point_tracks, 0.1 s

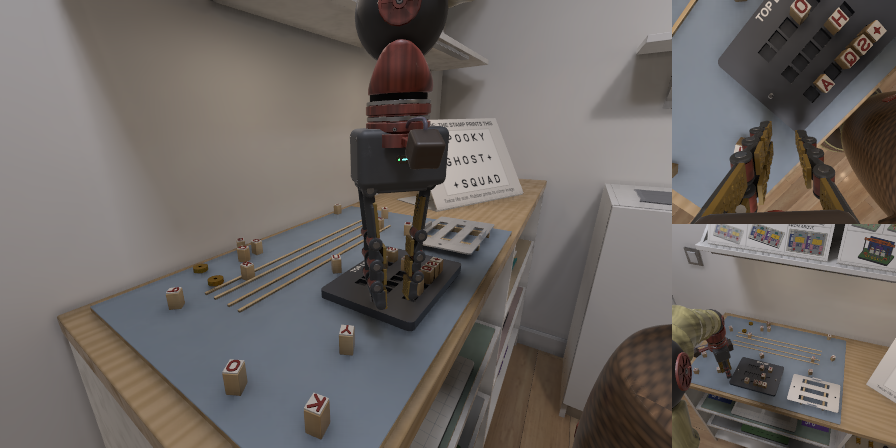R 69 71 373, 4 95 32, 99 -8 11, 28. Camera 261, -3 -95 -31
0: (395.1, 183.7, 0.335)
1: (373.5, 284.1, 0.370)
2: (411.8, 280.2, 0.376)

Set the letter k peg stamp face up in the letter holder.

0: (362.0, 198.1, 0.279)
1: (343.9, 321.6, 0.304)
2: (380.3, 305.1, 0.329)
